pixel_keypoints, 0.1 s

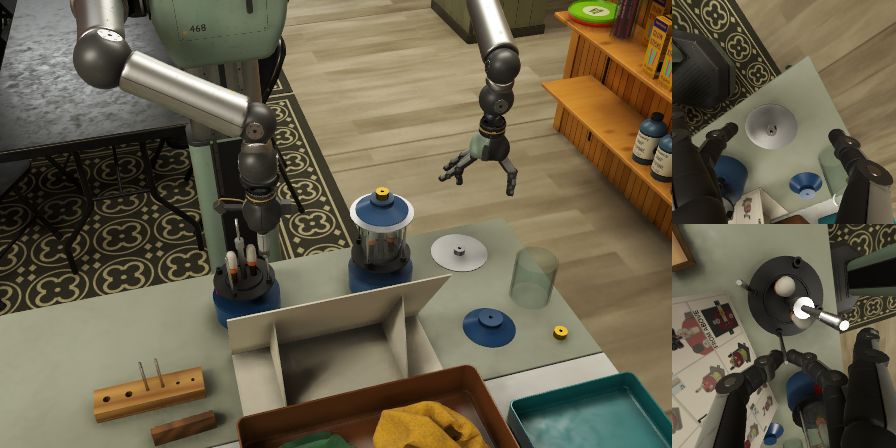R -147 49 1438, -2 70 71, -6 -71 70, 1, tips 0 -9 145, 23 87 141, 0 10 147, -23 84 143. L 362 -96 1674, 2 78 62, 92 23 -32, 106, tips 0 63 145, 23 -102 129, 0 -61 147, -23 -101 131. Base. Camera 1146, -2 -78 -63

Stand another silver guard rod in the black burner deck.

R426472500429541499429527502t500498500i500501500m500502500r500501500 L652377500671448501623433499t500500500i500500500m500500500r500497497 B500500500
